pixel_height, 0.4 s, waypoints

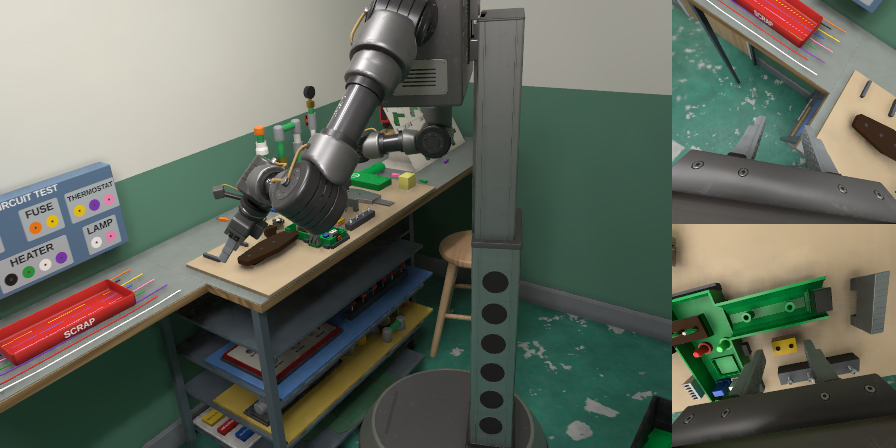R -58 742 1728, 0 100 0, 62 0 79, 53. L -299 611 1243, -55 82 15, 26 0 97, 50. Base. Camera 797, -3 41 91, 100 8 0

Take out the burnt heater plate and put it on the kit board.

R323204092502453504544 L229250186 B500500500
